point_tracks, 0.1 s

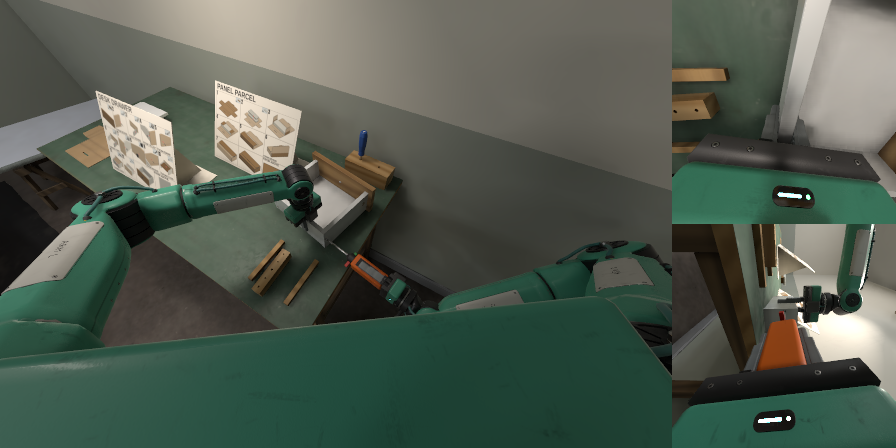R 81 131 654, -77 -52 38, -13 -45 -89, 42. L -95 4 756, 3 54 84, 67 -63 38, 15. Base. Head -6 55. Camera 671, 0 -56 -83
0: (398.5, 294.3, 0.609)
1: (362.9, 270.7, 0.682)
2: (362.5, 265.0, 0.627)
10: (301.4, 202.3, 0.655)
11: (310.5, 220.9, 0.763)
12: (303.0, 227.5, 0.749)
base: (0.000, 0.000, 0.000)
head: (-0.098, 0.968)

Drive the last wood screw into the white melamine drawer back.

0: (395.5, 291.4, 0.612)
1: (360.3, 267.6, 0.680)
2: (359.9, 262.5, 0.634)
10: (303.1, 203.5, 0.652)
11: (310.4, 223.5, 0.757)
12: (306.2, 227.3, 0.749)
